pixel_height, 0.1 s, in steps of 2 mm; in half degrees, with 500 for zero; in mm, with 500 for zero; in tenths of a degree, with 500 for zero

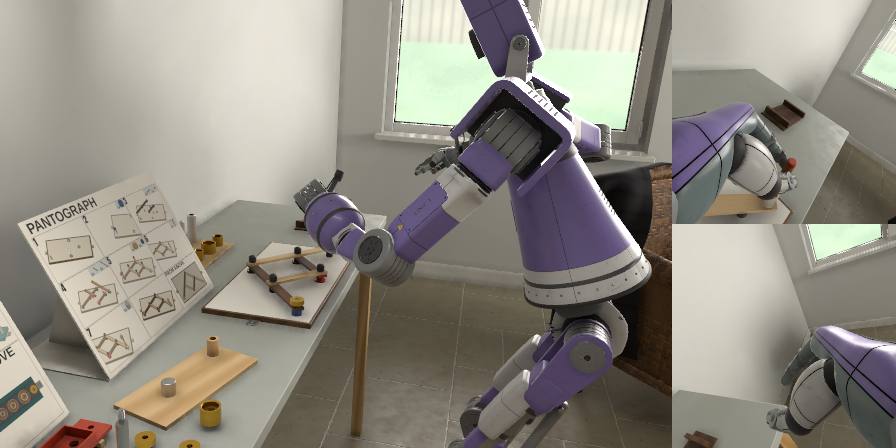R 271 421 1896, -81 58 12, 15 0 99, 19, tips 15 23 124, 15 71 126, 7 44 74, -10 40 66. L 30 492 1585, 64 58 50, 63 -2 -78, 0, tips 15 -36 124, 16 -57 126, 6 -45 62, -10 -43 55. Base. Camera 1422, 1 30 95, 100 -4 0

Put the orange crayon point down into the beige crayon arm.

R418169500500500500499t500500500i500501499m500500499r500500500 L338220462t501490497i501509497m500500500r500500500 B500500500
